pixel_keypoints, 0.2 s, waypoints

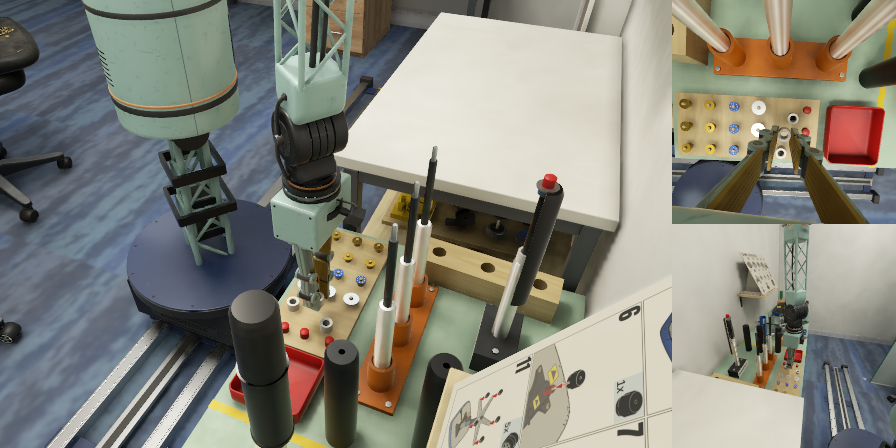R -36 125 956, 0 76 65, -47 57 -67, 23. Base. Camera 799, 0 -76 -65

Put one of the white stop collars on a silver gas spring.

R486483400492556408483576411 B500500500
